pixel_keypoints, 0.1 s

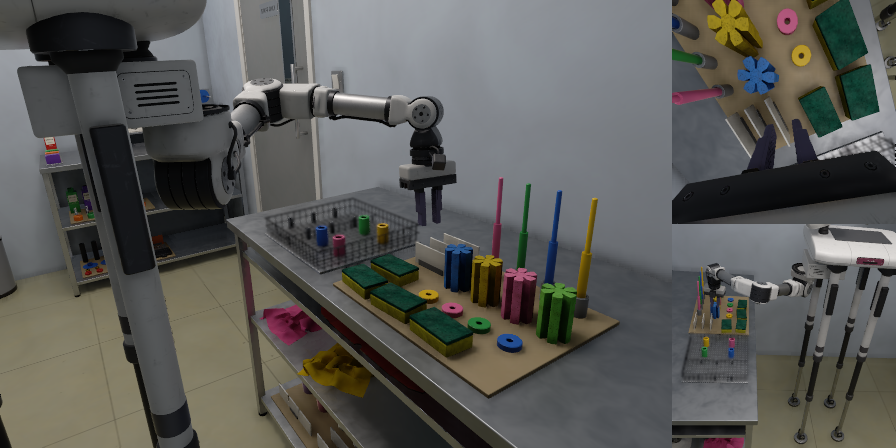R 202 -12 988, 9 96 25, -95 16 -28, 23. Base. Camera 471, -5 -94 -33

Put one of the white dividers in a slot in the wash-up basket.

R592419524602496527588503521
